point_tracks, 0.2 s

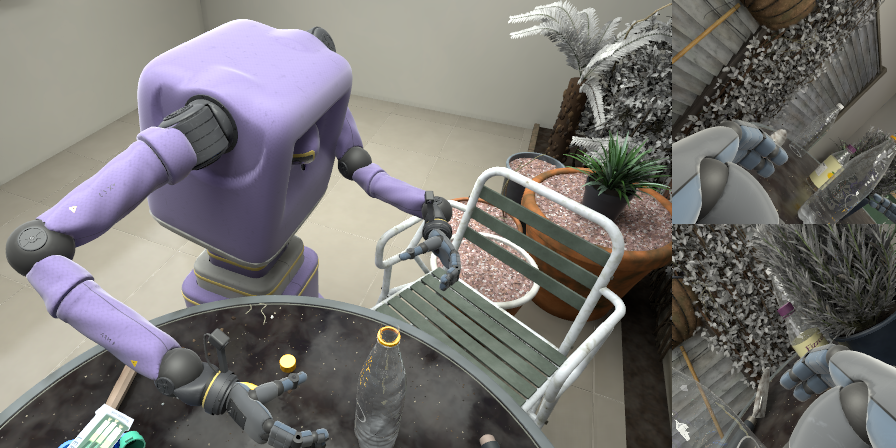R -41 272 701, 92 1 39, 30 61 -73, 83, tips 17 -11 104, 26 92 107, 7 92 107. L 179 91 956, -71 49 -50, -70 -46 55, 83, tips 17 11 104, 26 -92 107, 7 -92 107. Camera 1515, 2 -78 -63
0: (225.2, 419.1, 0.655)
1: (298.8, 377.3, 0.739)
2: (316.8, 439.4, 0.663)
3: (0.017, -0.011, 0.104)
4: (0.026, 0.092, 0.107)
5: (0.007, 0.092, 0.107)
10: (458.5, 238.0, 1.016)
11: (404.0, 255.3, 0.984)
12: (444.9, 281.3, 0.927)
13: (0.017, 0.011, 0.104)
14: (0.026, -0.092, 0.107)
15: (0.007, -0.092, 0.107)

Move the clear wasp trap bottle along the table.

0: (231.1, 419.9, 0.656)
1: (303.4, 377.5, 0.740)
2: (322.6, 439.4, 0.665)
10: (458.5, 238.1, 1.016)
11: (404.0, 255.4, 0.984)
12: (444.9, 281.4, 0.928)
